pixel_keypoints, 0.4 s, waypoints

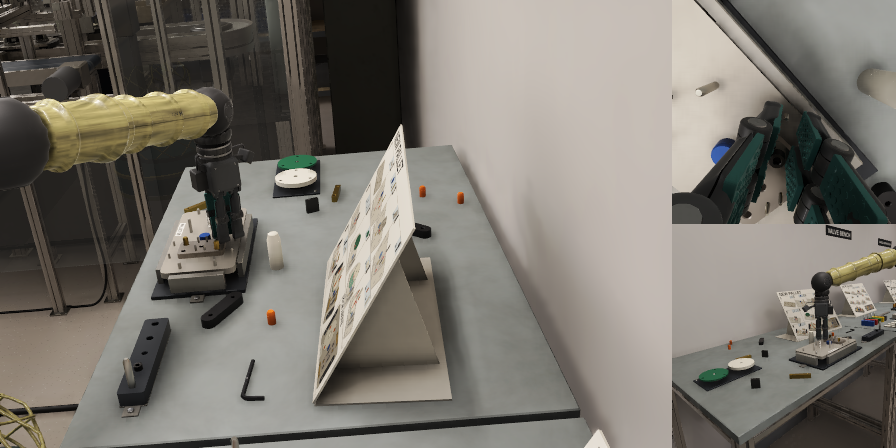R -206 9 1450, 9 90 42, 53 32 -79, 16. Base. Camera 672, -8 -90 -42

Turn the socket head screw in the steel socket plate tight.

R376416506376503498394503513 B500500500
